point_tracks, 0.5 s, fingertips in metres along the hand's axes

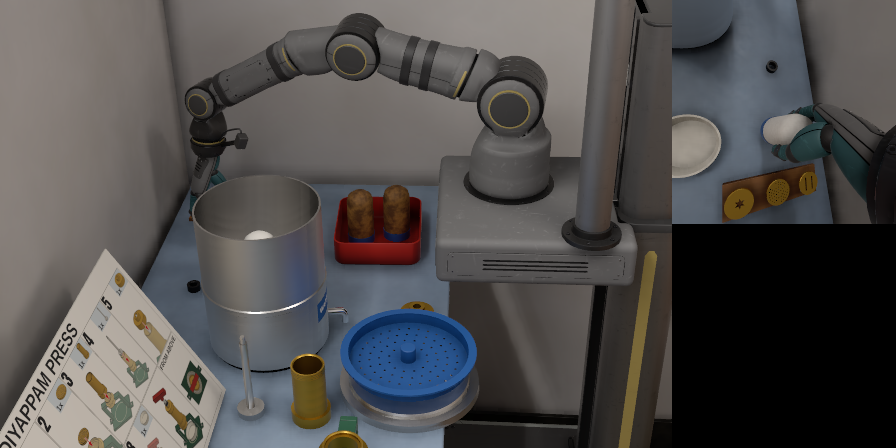R -207 -36 1878, 49 57 66, -72 69 -7, 51, tips 12 36 104, 19 99 100, 4 99 104. Base. Camera 1780, -5 -85 -53
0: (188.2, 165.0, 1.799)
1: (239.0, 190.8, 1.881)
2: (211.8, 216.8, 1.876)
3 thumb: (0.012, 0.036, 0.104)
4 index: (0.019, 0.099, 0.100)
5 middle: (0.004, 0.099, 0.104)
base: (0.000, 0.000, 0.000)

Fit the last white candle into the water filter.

0: (198.3, 116.5, 1.667)
1: (228.8, 141.9, 1.779)
2: (216.9, 168.1, 1.757)
3 thumb: (0.015, 0.059, 0.092)
4 index: (0.018, 0.090, 0.104)
5 middle: (0.006, 0.084, 0.108)
